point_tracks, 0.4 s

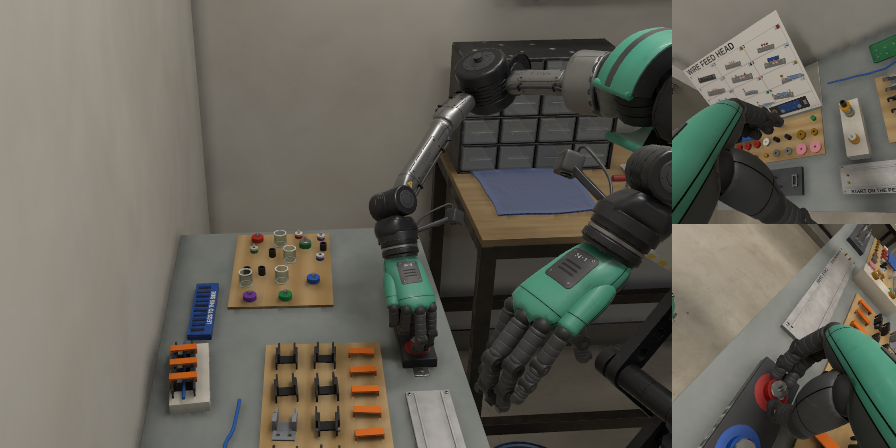R 132 186 1346, 1 88 47, 23 45 -86, 17, tips 14 30 124, 23 63 126, 6 62 125, -10 43 56, -22 42 51. L 197 142 815, 0 88 47, 90 -21 39, 96, tips 15 12 123, 21 -106 124, 4 -106 125, -13 -107 122, -28 -104 102. Base. Camera 827, 0 -89 -47
0: (419.3, 274.2, 1.290)
1: (412.5, 331.0, 1.362)
2: (419.8, 344.1, 1.330)
3: (0.014, 0.030, 0.124)
4: (0.023, 0.063, 0.126)
5: (0.006, 0.062, 0.125)
6: (-0.010, 0.043, 0.056)
7: (-0.022, 0.042, 0.051)
10: (549.6, 262.2, 0.759)
11: (581.5, 351.5, 0.837)
12: (486.5, 384.5, 0.792)
13: (0.015, 0.012, 0.123)
14: (0.021, -0.106, 0.124)
15: (0.004, -0.106, 0.125)
16: (-0.013, -0.107, 0.122)
17: (-0.028, -0.104, 0.102)
base: (0.000, 0.000, 0.000)

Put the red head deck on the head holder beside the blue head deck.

0: (419.8, 273.5, 1.291)
1: (416.3, 333.0, 1.356)
2: (416.2, 341.0, 1.336)
3: (0.018, 0.046, 0.120)
4: (0.022, 0.052, 0.122)
5: (0.006, 0.055, 0.122)
6: (-0.011, 0.043, 0.056)
10: (549.5, 262.3, 0.759)
11: (581.5, 351.7, 0.837)
12: (486.5, 384.6, 0.792)
